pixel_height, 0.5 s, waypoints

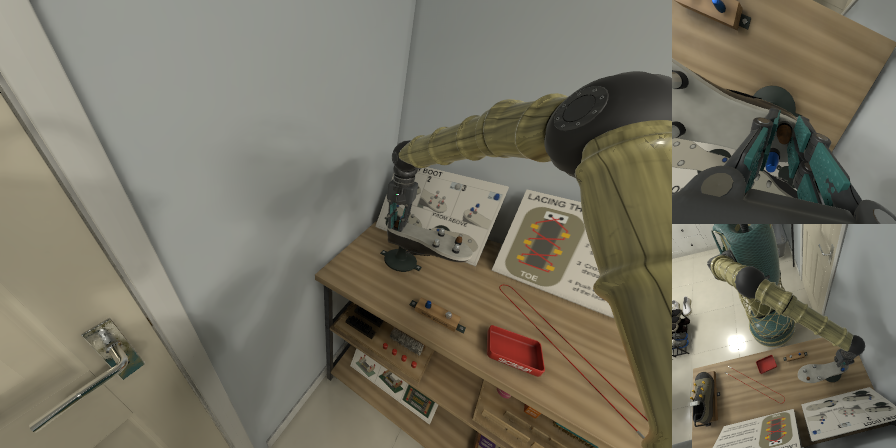R 209 496 740, 1 100 0, -85 1 53, 22. Camera 671, 0 56 83, 100 0 0

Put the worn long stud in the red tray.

R397221176501608500478
